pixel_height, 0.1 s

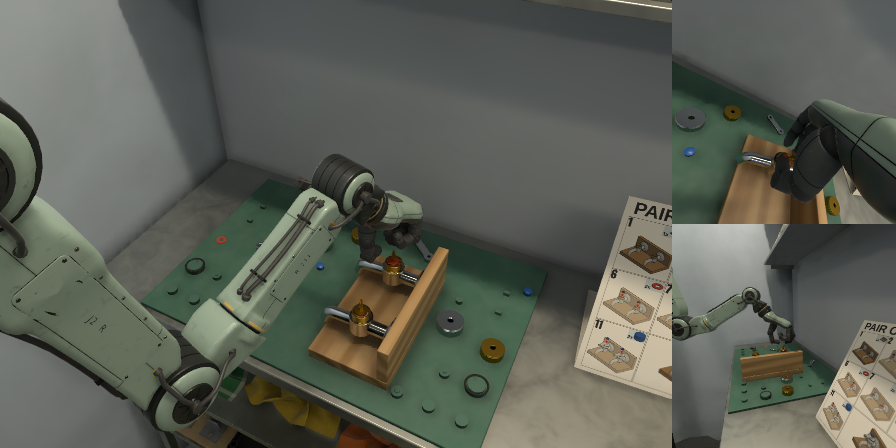R 65 720 735, 0 100 0, 70 0 72, 10, tips 22 36 129, 23 77 130, 8 53 89, -13 48 80. Base. Camera 841, -2 66 75, 100 3 0

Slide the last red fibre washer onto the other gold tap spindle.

R364244119500500500501t500500500i500500500m500500500r500500500 B500500500
